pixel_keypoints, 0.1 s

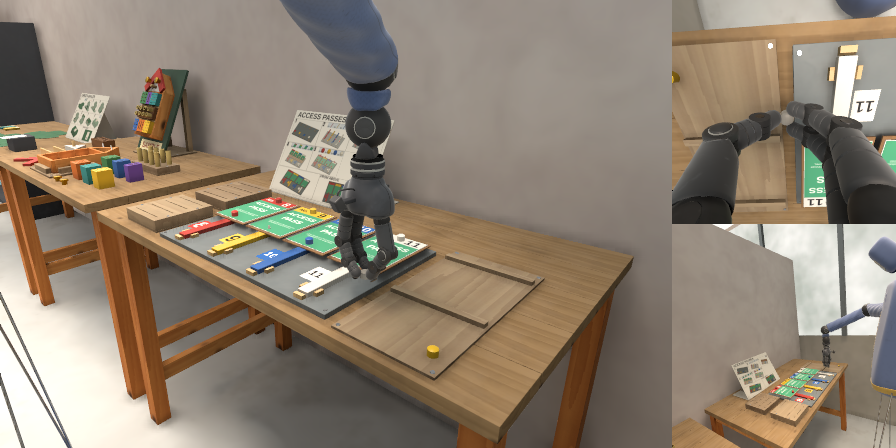R 57 82 867, 1 94 34, -65 -25 72, 6, tips 0 -15 176, 15 12 178, -15 15 177. Base. Camera 444, -1 -94 -35

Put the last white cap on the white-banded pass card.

R518460554522550556514545549t500507497i500496498m500495498 B500500500
